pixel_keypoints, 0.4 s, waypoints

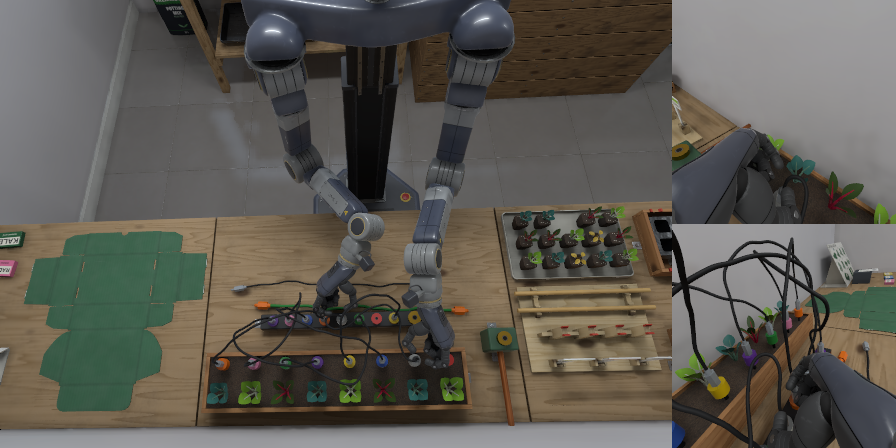R 8 226 1033, 21 89 40, -97 25 -5, 16, tips 17 26 107, 17 71 108, 7 43 74, -10 40 66, -22 39 59. L 186 304 926, -39 79 47, -79 -55 27, 14, tips 17 -26 107, 17 -67 108, 6 -43 74, -10 -41 65, -22 -39 59. Base. Camera 1143, -5 -37 -93

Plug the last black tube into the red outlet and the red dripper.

R465517505483569520474575518t500500500i501496500m500500500r500500500l501500500 L624574509592621520601632521t500499500i500500500m500500500r500501501l500500501 B500500500
